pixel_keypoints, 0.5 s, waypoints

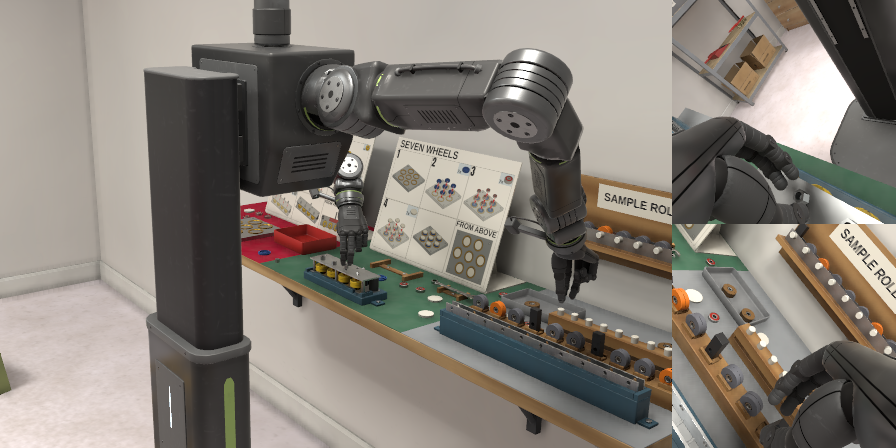R 394 120 1414, 0 96 26, 60 -21 77, 16, tips 12 25 104, 20 54 105, 5 54 106, -8 33 55, -18 33 50. L 22 77 1831, -1 96 28, -11 -28 95, 18, tips 12 -24 105, 20 -55 105, 6 -55 105, -9 -34 55, -18 -33 50. Base. Camera 640, 1 -96 -27

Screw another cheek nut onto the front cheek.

R732502500721608499731597501t500500500i500500500m500500500r500500500l500500500 L510472500500548494518552505t500500500m500500500r500501501l500500499 B500500500
